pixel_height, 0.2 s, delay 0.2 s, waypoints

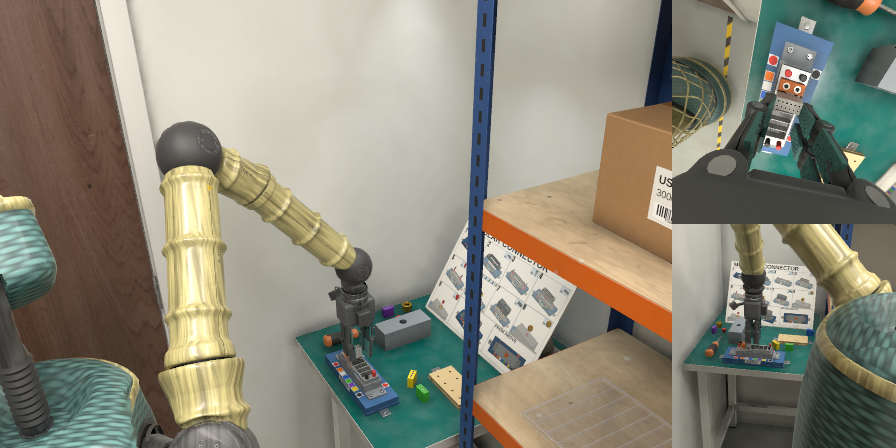R 2 908 1206, 0 100 0, 90 0 43, 31. Camera 1009, -2 43 90, 100 6 0

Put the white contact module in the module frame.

R357350091500500500470
